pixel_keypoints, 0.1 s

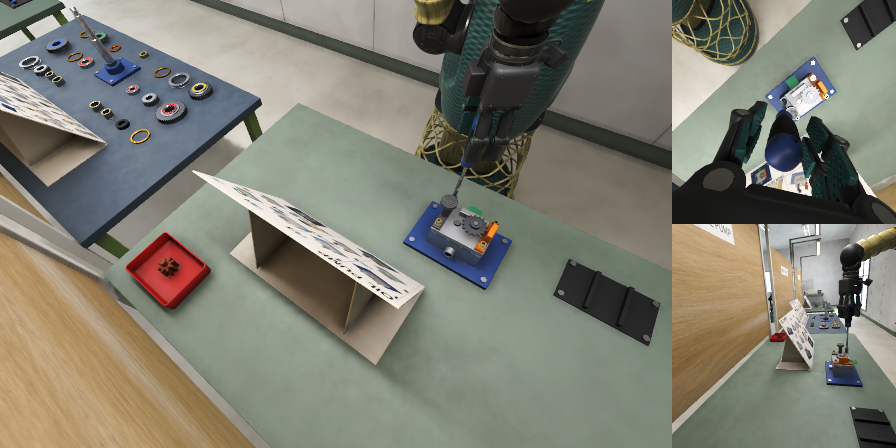R 238 -144 532, 8 52 85, -4 85 -52, 54. Base. Camera 674, -8 -52 -85

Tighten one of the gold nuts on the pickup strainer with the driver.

R666274501631350502649396501 B500500500
